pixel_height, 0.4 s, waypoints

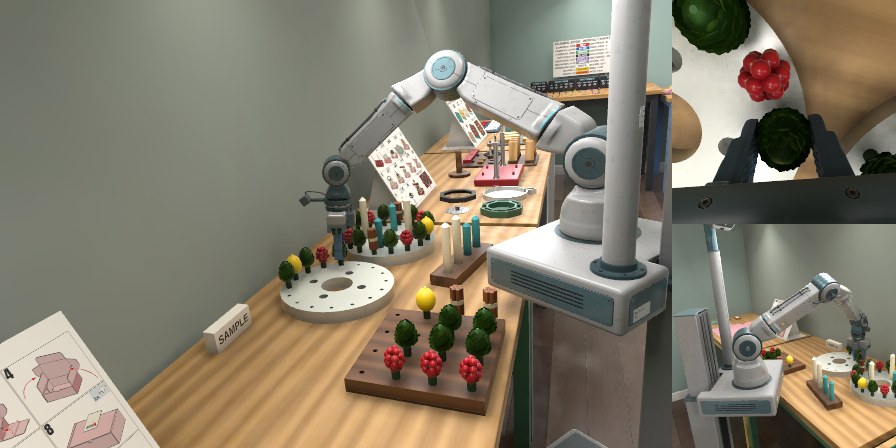R -53 491 1266, -9 100 0, 10 1 99, 39. Base. Camera 559, -4 31 95, 99 12 0

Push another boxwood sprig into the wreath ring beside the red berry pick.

R339252065500500500515 B500500500
